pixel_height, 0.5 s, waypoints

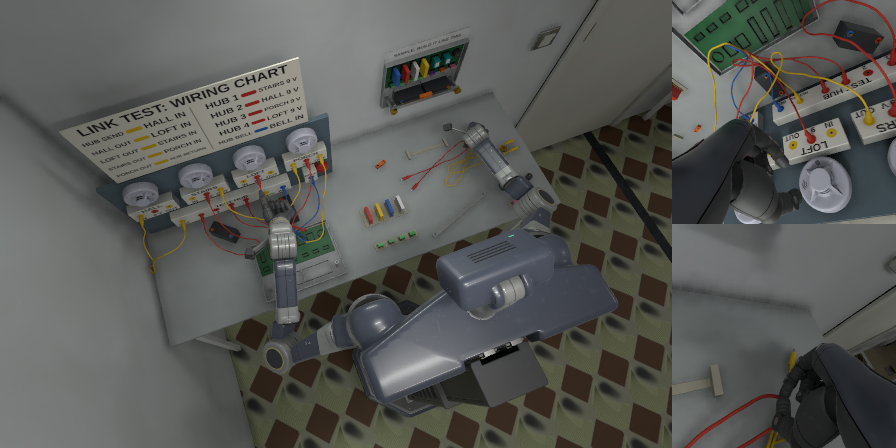R 466 1422 877, 0 100 0, 42 0 91, 0, tips 18 40 107, 19 52 108, 6 43 70, -10 40 63, -21 40 56. L -246 1147 527, -45 0 89, -23 -97 -11, 16, tips 15 -25 125, 15 -69 125, 6 -44 74, -10 -40 66, -22 -39 60. Base. Camera 1474, -3 93 36, 100 3 0

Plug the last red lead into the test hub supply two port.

R466140064500500500501t502515490i503486490m500500495r500501495l500501496 L264196326500500500501t500501500i500500500m500500500r500500500l500500500 B500500500
